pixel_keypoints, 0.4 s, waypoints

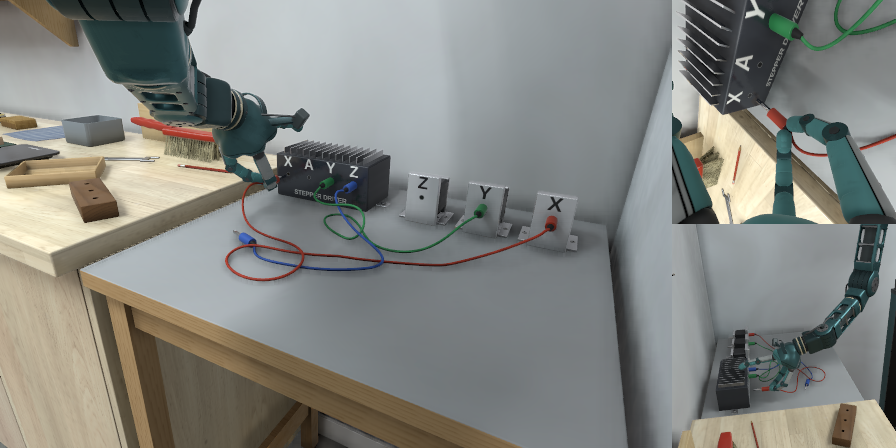R -124 -80 742, 16 57 81, -49 76 -44, 75, tips 0 -116 131, 11 6 151, -7 4 148. Base. Camera 271, 1 -92 -39

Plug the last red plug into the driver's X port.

R406353507441407502415454510t500500499i493496496m508495495 B500500500
